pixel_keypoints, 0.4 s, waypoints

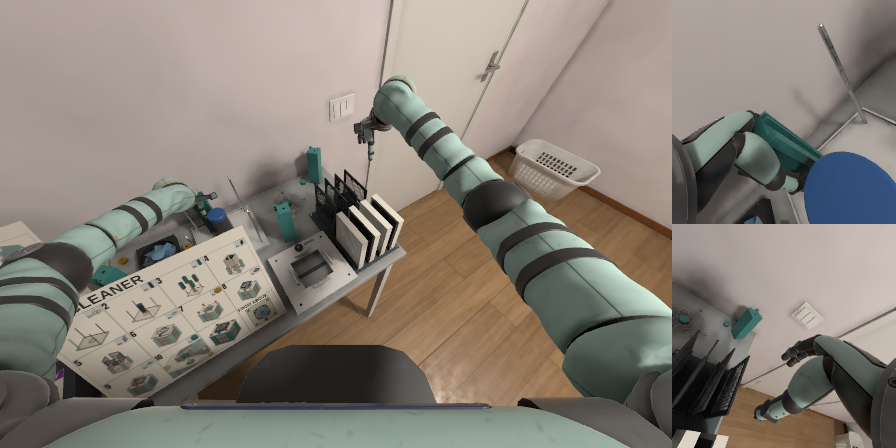R 87 -221 673, 0 61 79, -24 -77 59, 68, tips 13 -1 105, 18 80 105, 3 79 106. L -450 -51 791, 2 55 83, 52 70 -48, 53, tips 13 -6 104, 18 -73 105, 3 -71 105. Base. Head 0 52. Camera 706, 0 -61 -79

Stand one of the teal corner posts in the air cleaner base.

R533323501535400496524372504t500500500i500500500m500500500 L347438493369480505365469484t501481498i499515499m500509499 B500500500 E500499
